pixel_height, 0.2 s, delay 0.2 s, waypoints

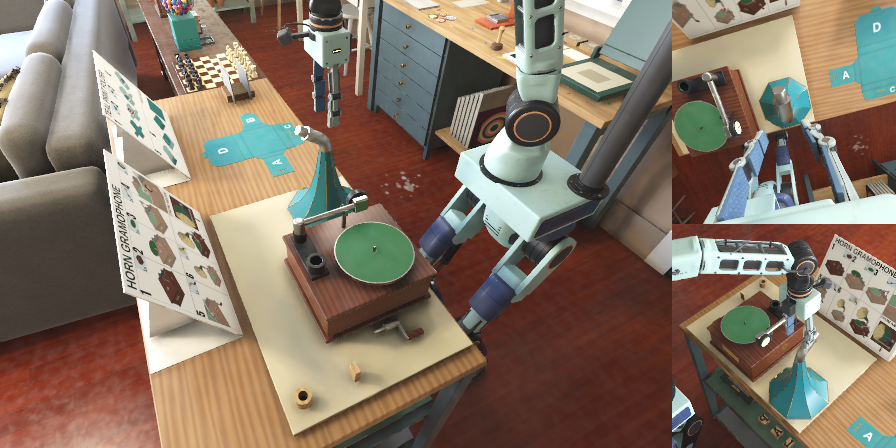R -16 470 812, 0 100 1, -44 -1 90, 59. Base. Camera 794, 1 72 69, 100 -1 0

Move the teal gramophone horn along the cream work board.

R323109320501500500500 B500500500
